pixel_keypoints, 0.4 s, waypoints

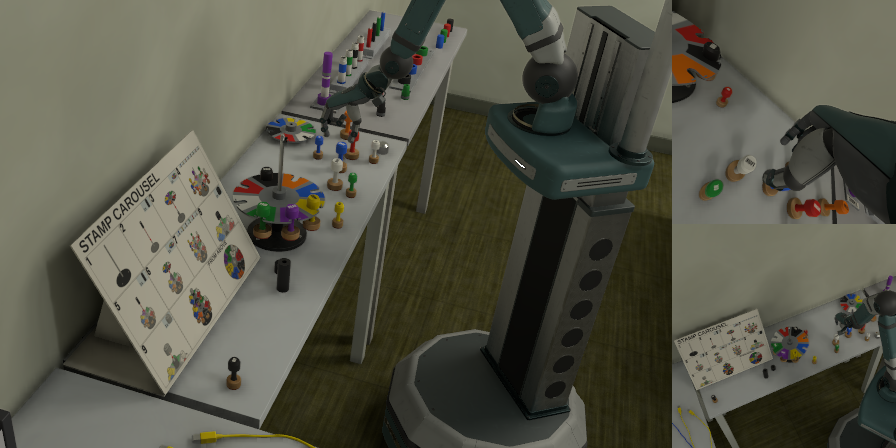R 7 -216 2008, -9 83 55, -94 -25 23, 29, tips 15 16 124, 15 77 126, 6 43 74. Base. Camera 1071, 9 -83 -55

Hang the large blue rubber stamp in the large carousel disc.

R511294535515364533498355535t500500500i500500500m500500500 B500500500
